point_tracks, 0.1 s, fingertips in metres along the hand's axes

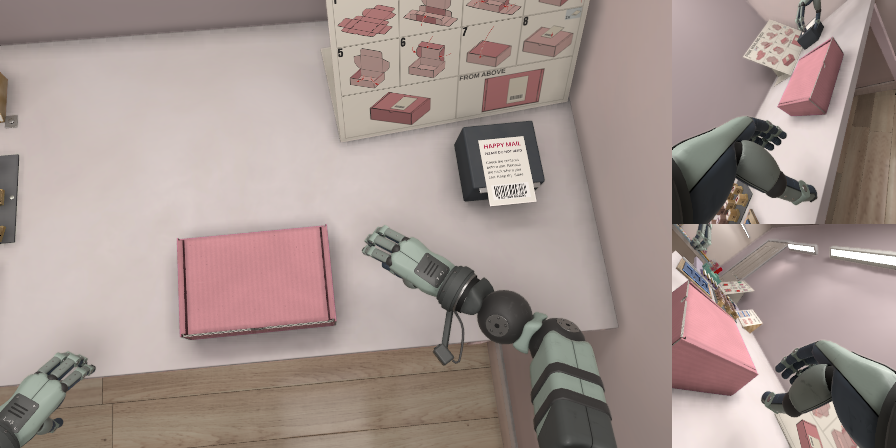R 64 49 882, -50 -15 85, -64 -59 -48, 30, tips 13 18 104, 18 60 106, 4 61 105, -11 61 102. L -364 236 819, 6 14 99, -45 89 -10, 70, tips 12 2 104, 18 -80 105, 3 -81 105, -11 -81 102. Base. Camera 1785, 1 -26 -97
0: (429.8, 273.8, 0.779)
1: (388.1, 265.4, 0.894)
2: (367.7, 246.4, 0.869)
3 thumb: (0.013, 0.018, 0.104)
4 index: (0.018, 0.060, 0.106)
5 middle: (0.004, 0.061, 0.105)
6 ring: (-0.011, 0.061, 0.102)
10: (20.3, 409.3, 0.700)
11: (54.5, 424.6, 0.814)
12: (86.6, 364.5, 0.823)
13 thumb: (0.012, 0.002, 0.104)
14 index: (0.018, -0.080, 0.105)
15 middle: (0.003, -0.081, 0.105)
16 ring: (-0.011, -0.081, 0.102)
base: (0.000, 0.000, 0.000)

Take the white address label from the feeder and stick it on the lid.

0: (454.7, 278.1, 0.779)
1: (410.3, 260.3, 0.892)
2: (394.1, 239.5, 0.867)
4 index: (0.018, 0.059, 0.106)
5 middle: (0.004, 0.060, 0.105)
6 ring: (-0.011, 0.061, 0.103)
10: (20.1, 409.4, 0.700)
11: (54.4, 424.6, 0.814)
12: (86.4, 364.8, 0.823)
16 ring: (-0.011, -0.082, 0.102)
